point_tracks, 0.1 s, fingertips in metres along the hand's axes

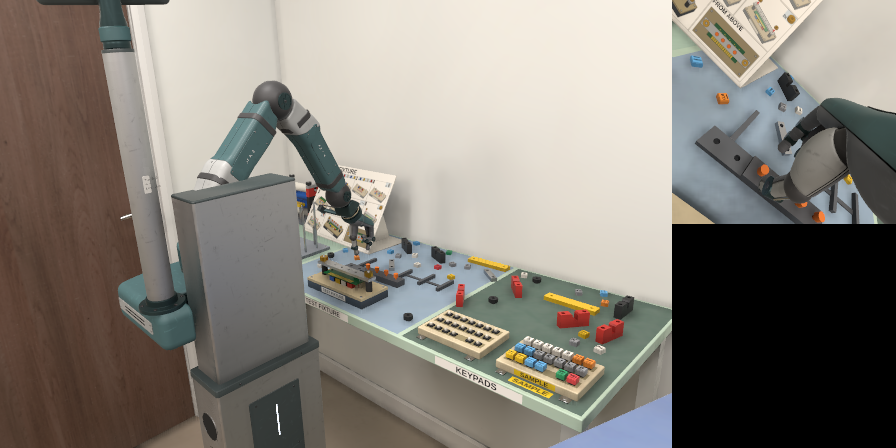R 86 79 1636, 4 95 32, 72 -25 65, 23, tips 16 20 124, 15 71 125, 7 44 74. Base. Camera 1518, -6 -95 -30
0: (360.9, 212.0, 1.597)
1: (357.1, 249.5, 1.622)
2: (366.2, 245.7, 1.650)
3 thumb: (0.016, 0.020, 0.124)
4 index: (0.015, 0.071, 0.125)
5 middle: (0.007, 0.044, 0.074)
base: (0.000, 0.000, 0.000)

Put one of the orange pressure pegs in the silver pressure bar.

0: (364.6, 212.1, 1.605)
1: (362.4, 249.5, 1.628)
2: (369.8, 246.3, 1.653)
3 thumb: (0.016, 0.023, 0.124)
4 index: (0.015, 0.069, 0.125)
